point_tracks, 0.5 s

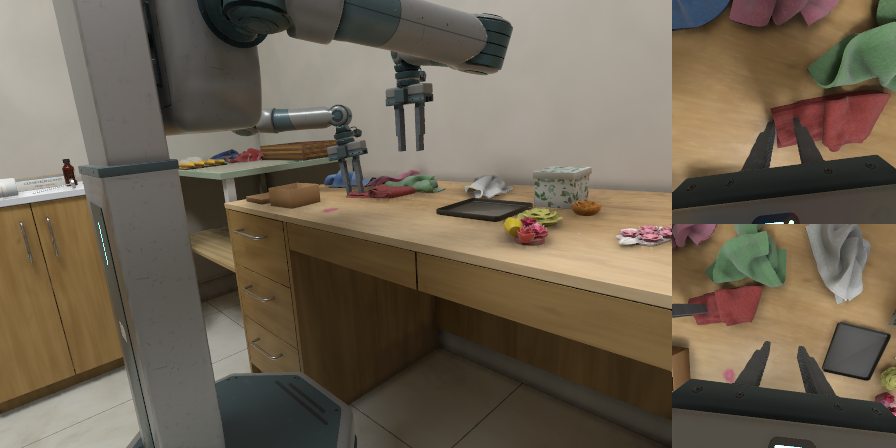R 214 -221 1147, 9 97 24, 69 11 -71, 50. L 67 -113 1387, 20 96 17, 87 -10 -49, 34. Base. Camera 962, -9 -97 -23
0: (408.0, 102.2, 1.119)
1: (399.9, 146.1, 1.172)
2: (420.3, 145.5, 1.122)
10: (347.4, 155.9, 1.367)
11: (361.3, 189.2, 1.374)
12: (347.4, 191.4, 1.401)
base: (0.000, 0.000, 0.000)

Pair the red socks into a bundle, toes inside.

0: (408.1, 102.3, 1.119)
1: (400.0, 146.2, 1.172)
2: (420.4, 145.5, 1.122)
10: (347.2, 157.0, 1.369)
11: (362.1, 189.3, 1.373)
12: (352.2, 192.0, 1.393)
base: (0.000, 0.000, -0.001)
